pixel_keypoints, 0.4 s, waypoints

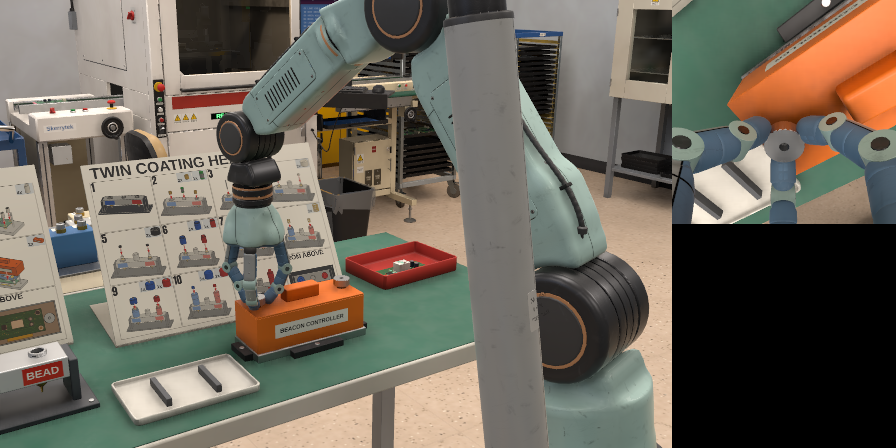R -122 112 1168, 0 96 29, 84 16 -52, 20, tips 0 -18 146, 16 9 146, -16 8 146. Base. Camera 1394, 0 -96 -29

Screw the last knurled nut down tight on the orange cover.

R416496500410604497429610502t500499500i501501500m499501500 B500500500
